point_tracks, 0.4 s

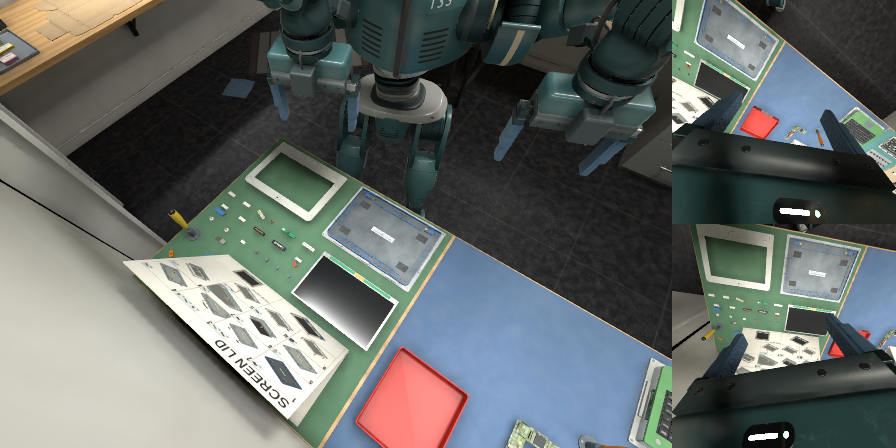R -31 -182 530, 4 47 88, 96 21 -16, 110. L 308 -98 462, 4 47 88, 96 21 -16, 110. Base. Camera 802, -4 -47 -88
0: (308.4, 47.8, 0.424)
1: (281.1, 110.0, 0.540)
2: (353.9, 122.1, 0.519)
10: (599.4, 88.3, 0.356)
11: (590.2, 165.1, 0.452)
12: (496.5, 149.4, 0.472)
base: (0.000, 0.000, 0.000)

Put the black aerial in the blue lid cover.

0: (308.0, 46.5, 0.424)
1: (280.8, 109.0, 0.540)
2: (353.6, 121.0, 0.519)
10: (598.8, 86.5, 0.356)
11: (589.9, 163.8, 0.451)
12: (496.2, 148.2, 0.472)
base: (0.036, 0.008, 0.037)
